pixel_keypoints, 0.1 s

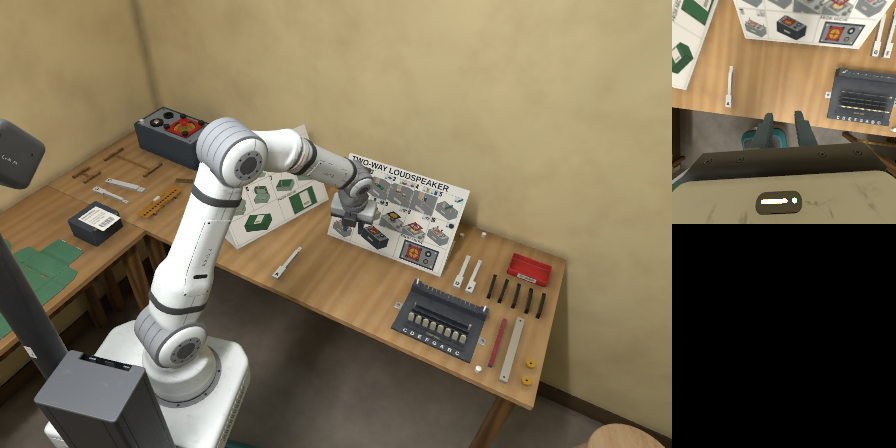R 47 10 1324, 1 52 86, 96 22 -15, 30. Base. Camera 2012, 5 -73 -68

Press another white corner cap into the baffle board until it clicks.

R514467495505500495523506495 B504503440
